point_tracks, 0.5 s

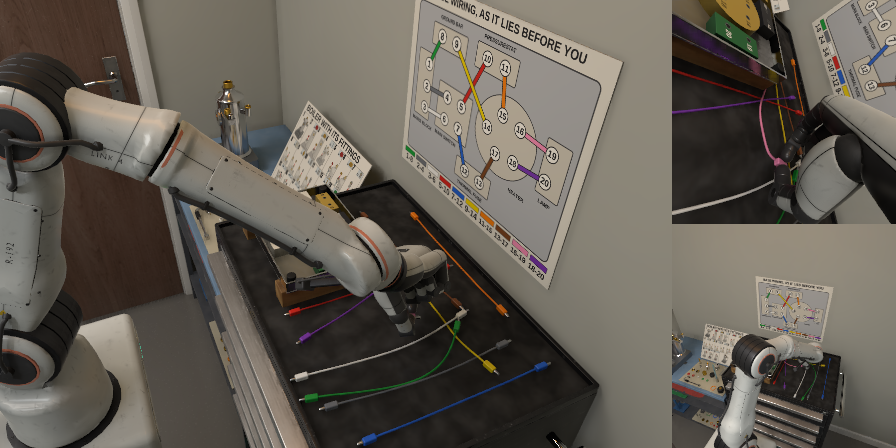R 138 166 948, 34 79 51, 28 -61 74, 0, tips 25 52 154, 26 79 156, 9 64 90, -15 60 81, -31 59 73. Base. Camera 740, 0 -80 -60
0: (394.2, 266.9, 0.887)
1: (412.6, 322.2, 0.941)
2: (414.6, 313.8, 0.956)
3: (0.025, 0.052, 0.154)
4: (0.026, 0.079, 0.156)
5: (0.009, 0.064, 0.090)
6: (-0.015, 0.060, 0.081)
7: (-0.031, 0.059, 0.073)
base: (0.000, 0.000, 0.000)

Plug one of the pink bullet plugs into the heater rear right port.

0: (365.1, 265.3, 0.929)
1: (383.0, 320.1, 0.980)
2: (386.4, 312.4, 0.994)
3: (0.025, 0.059, 0.151)
4: (0.027, 0.074, 0.153)
5: (0.009, 0.064, 0.089)
6: (-0.015, 0.061, 0.080)
